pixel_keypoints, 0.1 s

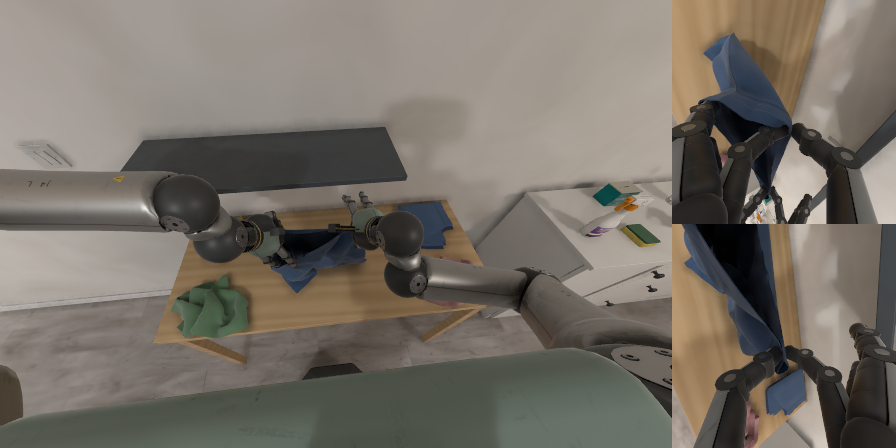R 49 9 598, -24 -3 97, -2 -100 -4, 0, tips 0 -10 146, 23 78 145, 0 6 148, -23 87 142. L -146 26 583, 15 1 99, -18 -98 4, 0, tips 0 16 145, 23 -77 146, 0 0 145, -23 -87 142. Base. Head -6 52. Camera 804, 0 -61 -79

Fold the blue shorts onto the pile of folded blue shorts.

R535508499t500528482i500501500m500458469r500502499 L420516499t500475487i500499500m500532476r500498498 E500499
